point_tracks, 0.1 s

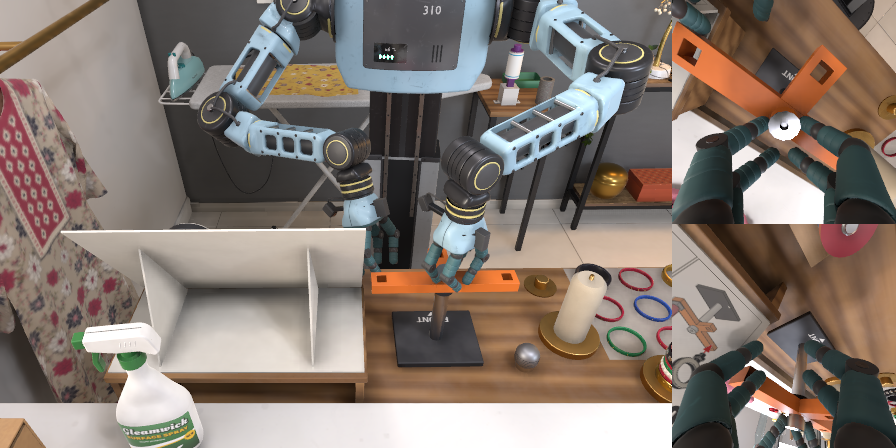R 76 74 926, 26 94 22, 60 -33 72, 42, tips 19 -29 131, 19 29 131, -19 29 131, -19 -29 131. L 202 90 844, 3 79 61, 80 -39 46, 28, tips 19 22 131, 19 -22 131, -19 -12 128, -19 12 128. Base. Camera 780, -2 -79 -61
0: (359.8, 201.4, 0.900)
1: (366.4, 268.6, 0.904)
2: (384.2, 255.9, 0.948)
3: (0.019, -0.029, 0.131)
4: (0.019, 0.029, 0.131)
5: (-0.019, 0.029, 0.131)
6: (-0.019, -0.029, 0.131)
10: (461.9, 219.8, 0.771)
11: (462.3, 269.4, 0.855)
12: (443.1, 281.6, 0.833)
13: (0.019, 0.022, 0.131)
14: (0.019, -0.022, 0.131)
15: (-0.019, -0.012, 0.128)
16: (-0.019, 0.012, 0.128)
base: (0.000, 0.000, 0.000)

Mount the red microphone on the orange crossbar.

0: (359.8, 201.5, 0.900)
1: (366.4, 268.7, 0.904)
2: (384.2, 256.0, 0.948)
10: (462.8, 218.8, 0.772)
11: (462.7, 265.7, 0.862)
12: (444.2, 283.4, 0.829)
13: (0.019, 0.028, 0.131)
14: (0.019, -0.028, 0.131)
15: (-0.019, -0.022, 0.129)
16: (-0.019, 0.022, 0.129)
